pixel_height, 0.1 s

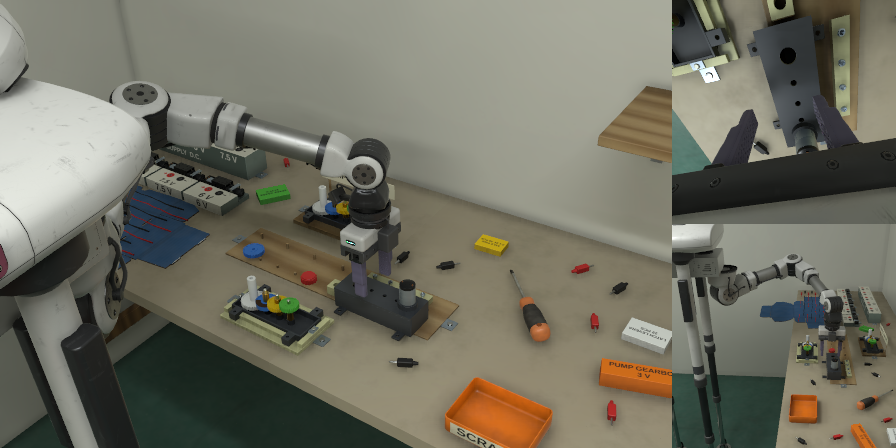R 15 803 1054, 0 100 -1, 60 1 80, 62. Camera 892, -3 55 84, 100 6 0

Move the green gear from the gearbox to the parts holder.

R341275101500500500494
